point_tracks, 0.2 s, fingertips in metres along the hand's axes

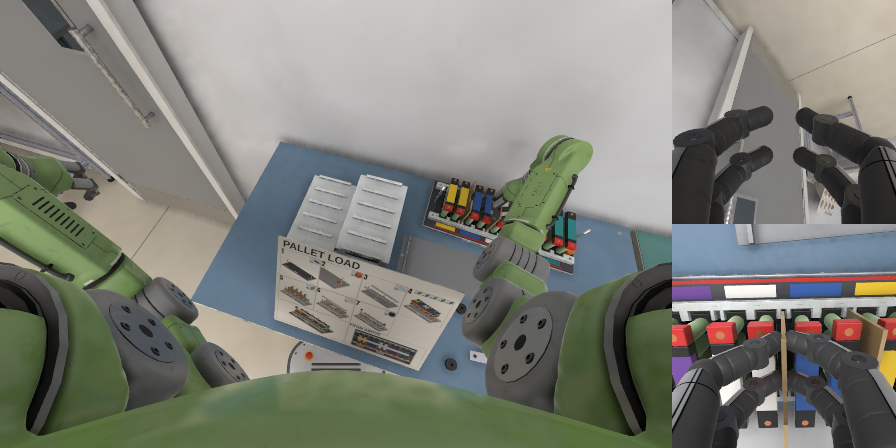R 501 -34 819, -1 46 89, -93 -33 16, 0, tips 18 -6 146, 18 7 146, -18 7 146, -18 -6 146. L -519 -60 530, -32 7 94, -76 57 -30, 17, tips 18 16 146, 18 -17 147, -18 -17 146, -18 16 146. Base. Head 0 62. Camera 824, 0 -47 -88
0: (524.9, 189.2, 0.713)
1: (503.2, 212.8, 0.818)
2: (496.4, 210.7, 0.821)
3 thumb: (0.018, -0.006, 0.146)
4 index: (0.018, 0.007, 0.146)
5 middle: (-0.018, 0.007, 0.146)
6 ring: (-0.018, -0.006, 0.146)
10: (24.2, 178.5, 0.417)
11: (60.9, 197.3, 0.524)
12: (80.8, 187.3, 0.535)
13 thumb: (0.018, 0.016, 0.146)
14 index: (0.018, -0.017, 0.147)
15 middle: (-0.018, -0.017, 0.146)
16 ring: (-0.018, 0.016, 0.146)
base: (0.000, 0.000, 0.000)
head: (0.000, 1.082)

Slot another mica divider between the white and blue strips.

0: (523.6, 190.5, 0.717)
1: (502.1, 213.6, 0.822)
2: (495.4, 211.5, 0.825)
3 thumb: (0.018, 0.021, 0.127)
4 index: (0.018, -0.032, 0.116)
5 middle: (-0.018, -0.034, 0.115)
6 ring: (-0.018, 0.033, 0.116)
10: (24.2, 178.5, 0.417)
11: (60.8, 197.3, 0.525)
12: (80.8, 187.2, 0.536)
13 thumb: (0.018, 0.016, 0.147)
head: (0.003, 1.081)
